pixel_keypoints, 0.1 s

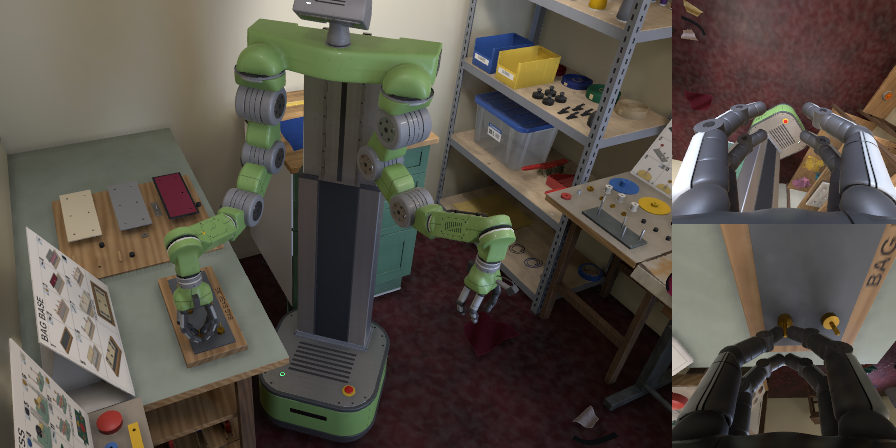R -347 281 1519, 6 91 41, 90 -23 37, 1, tips 18 -7 147, 18 10 147, -18 7 146, -18 -6 146. L 362 221 1541, -4 80 60, -73 39 -57, 40, tips 18 28 147, 18 -28 146, -18 -28 146, -18 28 146. Base. Camera 2031, 4 -80 -60

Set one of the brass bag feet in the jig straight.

R356602500359665499370659501t500499500i500501500m500501500r500499500 L647574500630635499645617501i500500500m500500500r500500500 B500500500
